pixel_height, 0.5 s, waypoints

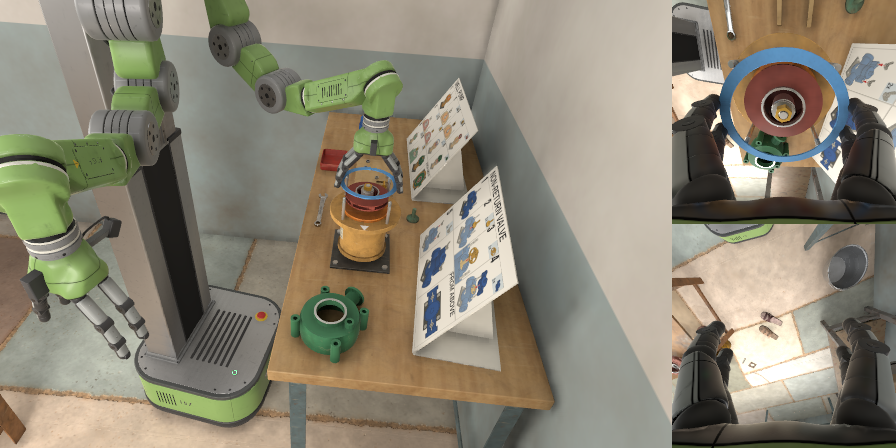R -328 532 419, 0 100 0, 92 0 -39, 126, tips 18 -74 147, 18 74 147, -18 74 147, -18 -74 147. L 111 606 935, 0 100 0, 100 0 -9, 126, tips 18 76 144, 18 -76 145, -18 -76 145, -18 77 145. Base. Camera 836, 3 62 78, 100 -5 0

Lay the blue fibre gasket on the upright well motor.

R091322304500500500500i500500500m500500500r500500500 L367189207500500500496t500497501i500505502m500507503r500492503 B500500500
